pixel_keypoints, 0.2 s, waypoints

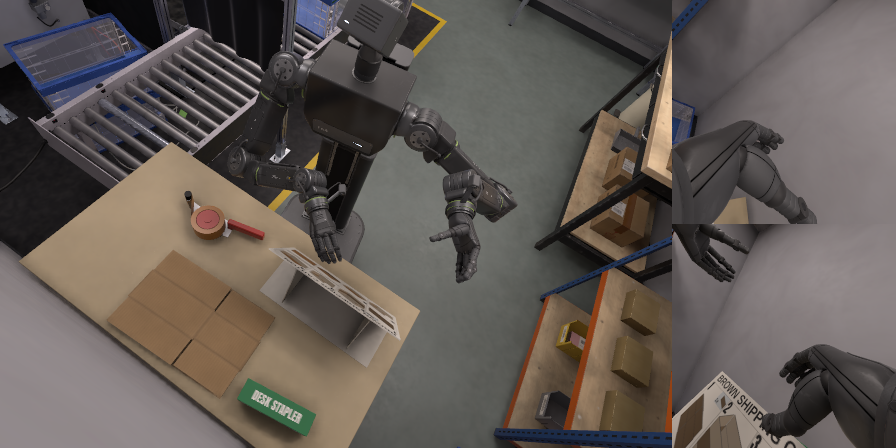R 2 74 949, 31 89 34, 5 34 -94, 49, tips 12 9 104, 18 70 105, 3 70 106, -10 70 102, -23 72 92. L 234 68 758, -71 50 -49, -62 -77 12, 81, tips 13 10 103, 18 -89 104, 3 -89 105, -11 -90 102, -24 -88 86. Base. Camera 1972, 18 -47 -87

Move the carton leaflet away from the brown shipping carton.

R488501486505546496500569513t500500500i500500500r500501500l500500500 L642504500596520500628577500 B500500500
